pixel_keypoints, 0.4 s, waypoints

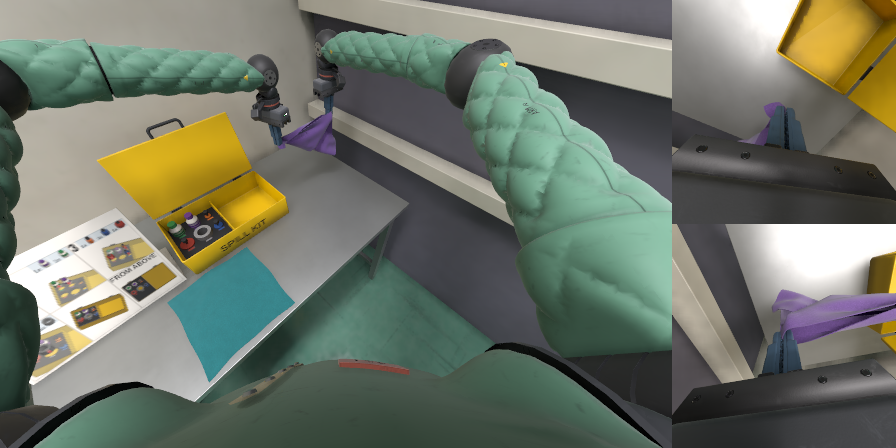R -28 -444 888, -1 62 79, -70 56 -44, 2. L -205 -293 792, 0 61 79, -88 -37 29, 2. Base. Head -5 52. Camera 752, 0 -61 -79

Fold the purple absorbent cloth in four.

R491281497495329501489333496 L433323498438373500445377497 B500500500
